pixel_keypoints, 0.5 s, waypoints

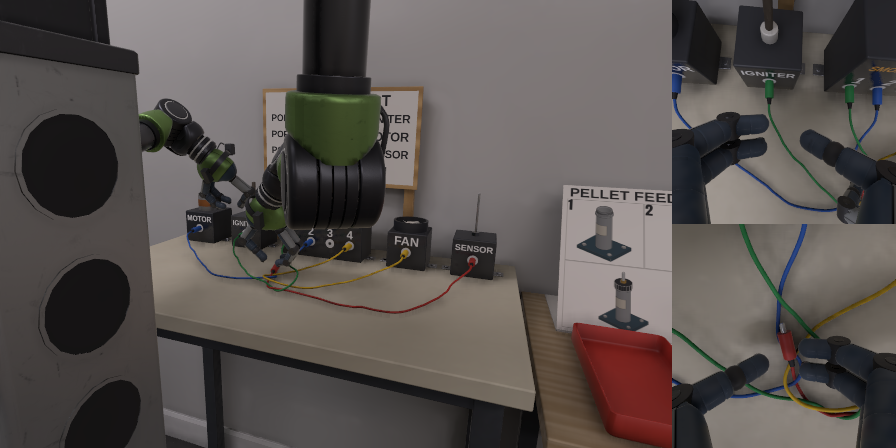R -135 82 890, 3 90 44, 96 10 -28, 24, tips 0 -21 129, 12 20 131, -12 20 131. L -241 -41 985, 19 73 65, 93 9 -37, 26, tips 0 22 130, 12 -21 131, -12 -21 130. Base. Camera 312, 2 -97 -22

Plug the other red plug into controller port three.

R429495496429564506445568507t500500501i500500501m500501500 L379411500t500500500i500500500m500501500 B500500500
